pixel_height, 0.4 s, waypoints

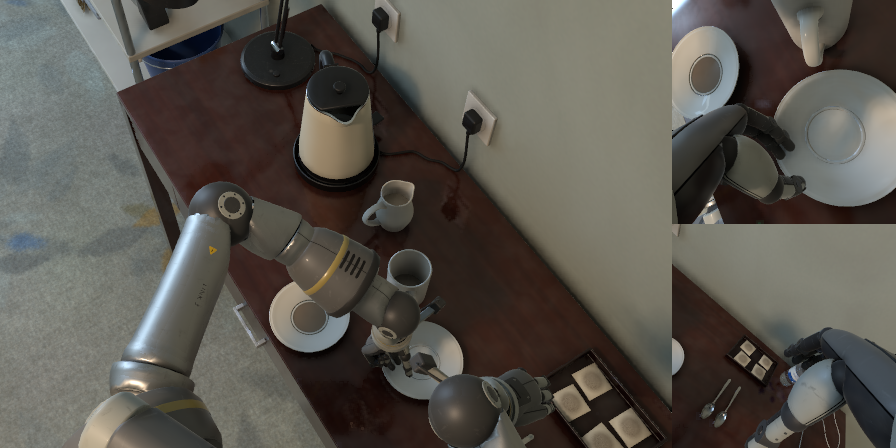R 217 968 320, 0 100 0, 85 0 53, 81, tips 13 -10 103, 18 89 104, 3 90 105, -11 90 102, -24 88 86. L 130 1316 507, 38 82 -42, 55 -57 -61, 26, tips 12 -20 105, 20 -59 105, 5 -58 105, -8 -34 55, -18 -33 50. Camera 1369, 1 86 52, 100 -1 0

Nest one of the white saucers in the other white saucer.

R498406401 L382330055500461500499t500500500i500500500m500500500r500500499l501500500
